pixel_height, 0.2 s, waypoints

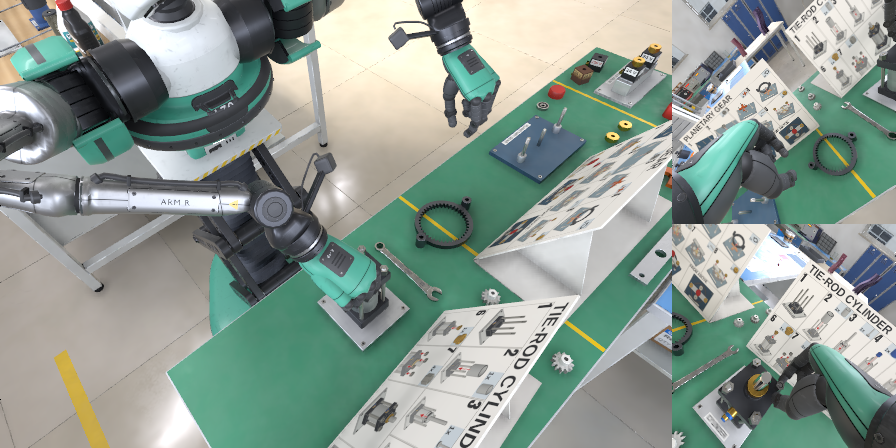R -9 580 309, 5 99 12, 84 2 -54, 7, tips 15 30 125, 15 61 126, 7 45 62, -10 43 56, -22 42 51. L 193 520 606, 1 100 -1, -58 1 81, 11, tips 15 -28 124, 15 -65 125, 6 -43 74, -10 -40 66, -22 -39 59. Base. Camera 733, -6 80 60, 100 8 0

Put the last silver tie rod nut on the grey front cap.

R358286153502464499504t500497500i500503499m500500505r500499503l500499502 L460125212t500500500i500500500m500500499r500500500l500500500 B500500500
